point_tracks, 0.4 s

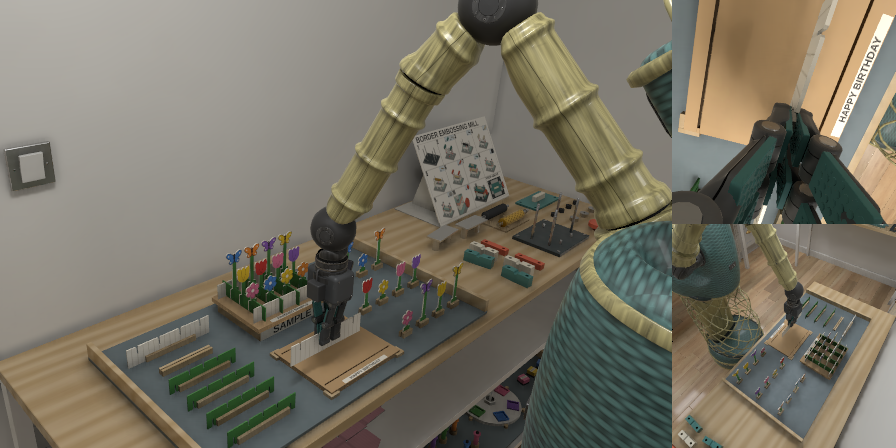R -18 221 1264, -6 92 39, 71 31 -63, 2. Base. Camera 833, 5 -91 -42
0: (329.4, 279.4, 1.218)
1: (322.5, 329.5, 1.271)
2: (330.1, 334.1, 1.257)
base: (0.000, 0.000, 0.000)

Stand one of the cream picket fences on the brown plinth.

0: (362.5, 288.8, 1.230)
1: (355.1, 338.7, 1.281)
2: (362.3, 342.8, 1.269)
